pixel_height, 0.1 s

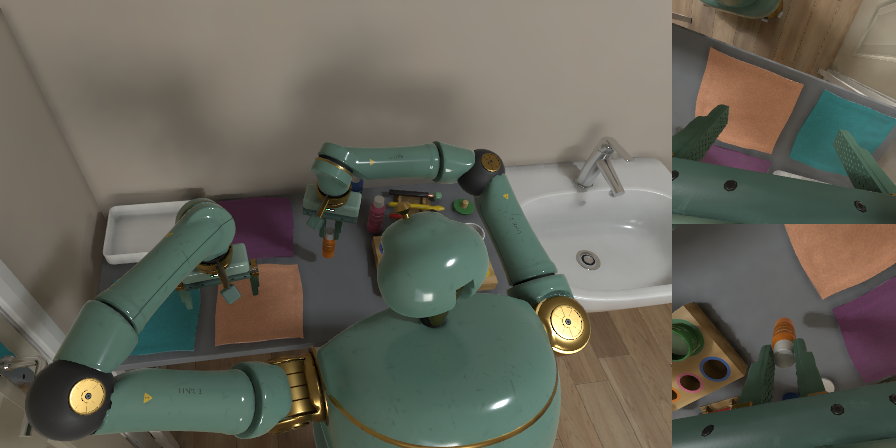R 37 859 649, 0 100 1, -98 0 18, 21. L -164 816 461, 0 100 0, -96 0 -27, 110. Base. Camera 996, 5 79 62, 100 -6 0

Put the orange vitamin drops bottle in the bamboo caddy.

R346229136500501500497 L221294181500500500500 B500500500
